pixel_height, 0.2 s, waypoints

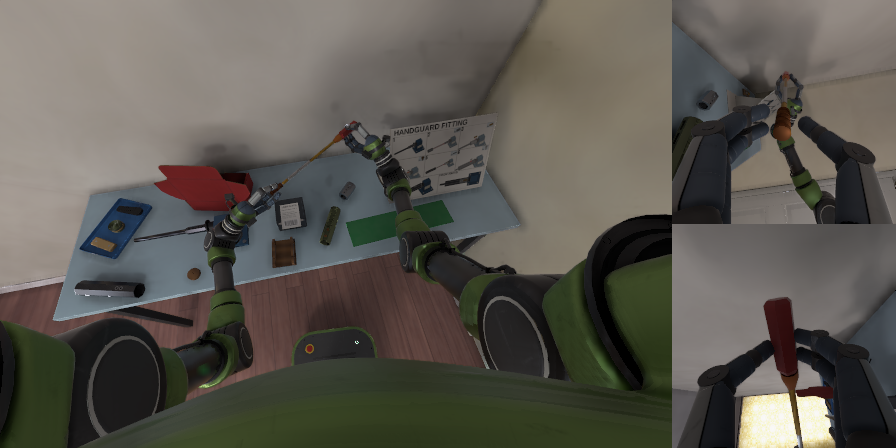R 45 624 696, -71 3 70, 3 100 -1, 19, tips 0 -18 144, 12 18 146, -12 18 146. L -196 643 460, 70 -3 71, 16 -97 -20, 31, tips 0 24 145, 12 -24 146, -12 -24 146. Base. Camera 961, 0 88 47, 100 0 0

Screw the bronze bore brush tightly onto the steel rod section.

R348131337499500501485t500527487i500477490m500474488 L273189319453502451501t500500499i500499500m500500500 B500500500
